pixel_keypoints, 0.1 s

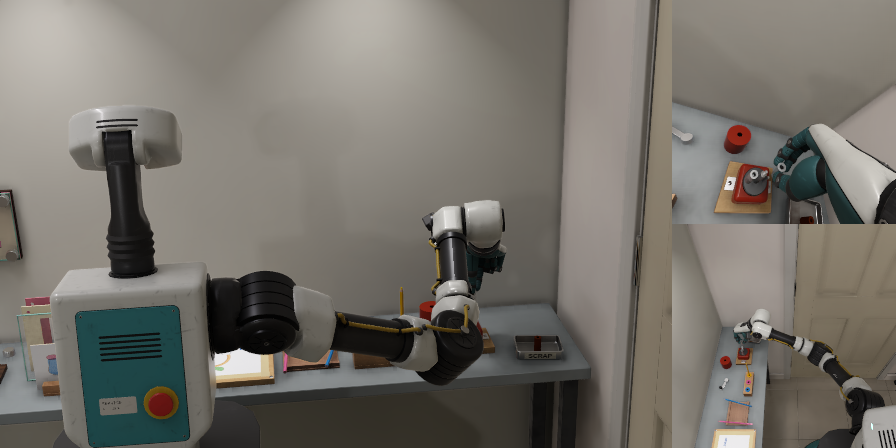R 275 125 2044, -5 90 44, 26 -41 87, 6, tips 15 36 124, 23 57 126, 6 56 126, -10 43 56, -22 41 51. Base. Camera 992, -4 -93 -36

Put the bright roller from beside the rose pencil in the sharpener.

R642513500634595502635588499t501511496i499493498m500495498r500500500l501499500 B500500500
